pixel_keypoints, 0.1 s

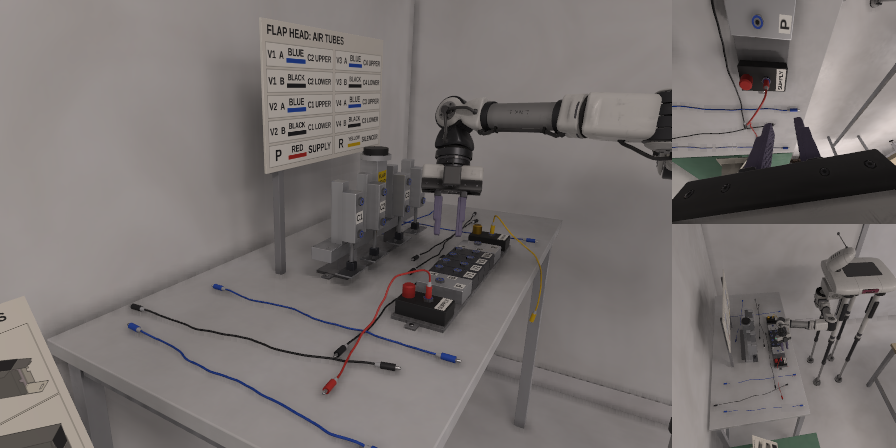R 212 11 890, -11 99 -11, 97 8 -23, 29. Base. Camera 1300, 1 -96 -28

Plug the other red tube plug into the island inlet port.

R609399478595492481621493489 B500500500
